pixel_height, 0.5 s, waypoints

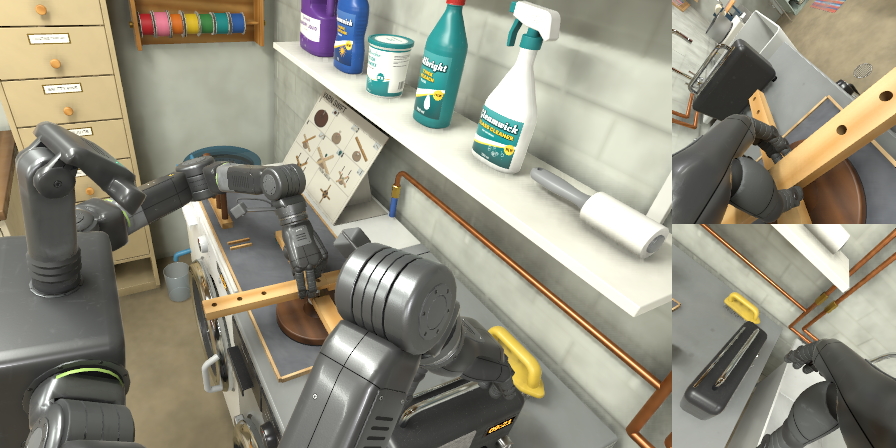R 150 429 309, 0 100 0, 90 0 44, 96, tips 15 -12 123, 21 106 124, 4 106 125, -13 107 122, -28 104 102. L -21 650 707, 11 99 5, -40 0 91, 30, tips 16 -23 124, 24 -68 125, 7 -68 126, -10 -43 56, -22 -42 51. Base. Camera 762, 4 57 82, 100 -8 0

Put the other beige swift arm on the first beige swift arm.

R438388333500500500500 L301288101500500499485t503464487i498517494m499516493r500500500l500500500 B500499500
